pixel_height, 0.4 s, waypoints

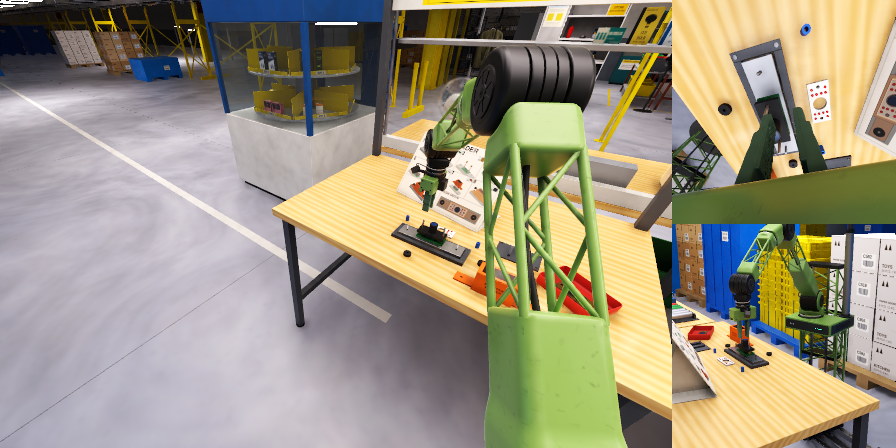R 330 546 861, 0 100 0, 62 0 78, 24. Base. Camera 666, 0 58 82, 100 0 0

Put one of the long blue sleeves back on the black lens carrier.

R407213032500500500500 B500500500
